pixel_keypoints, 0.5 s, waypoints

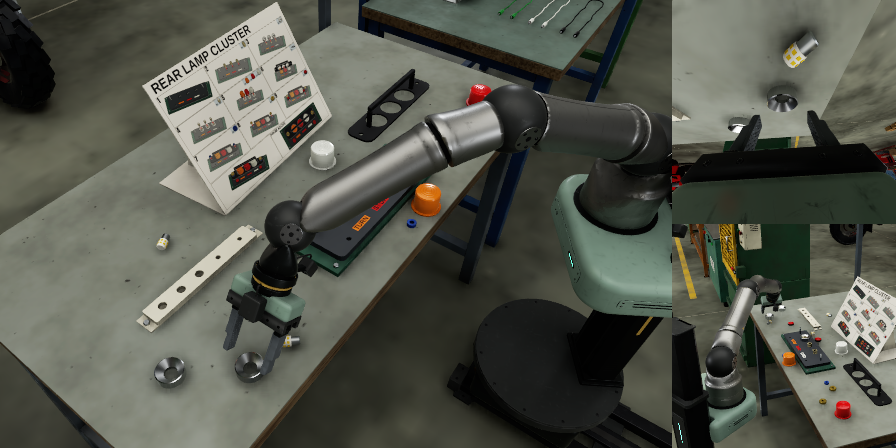R -139 206 852, -32 91 27, 83 41 -39, 66. Base. Camera 810, 1 -69 -73

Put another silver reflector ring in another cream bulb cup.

R435611526394686524434727525 B500500500
